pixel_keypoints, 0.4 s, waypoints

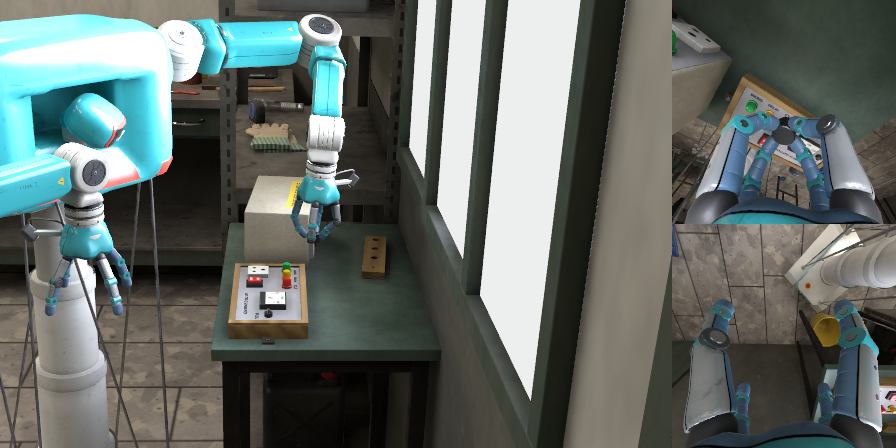R -397 113 1463, -3 93 36, 65 -25 72, 126, tips 0 -73 123, 72 0 123, 0 72 123, -72 0 123. L -46 21 1855, -11 93 35, 99 15 -8, 19, tips 0 16 122, 16 0 121, 0 -17 122, -16 0 121. Base. Camera 815, 3 -93 -35

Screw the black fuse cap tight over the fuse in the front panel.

R250500500215624500291583500 L470450458465536462454534455t500481489i473500483m500529481r528500482 B500500500
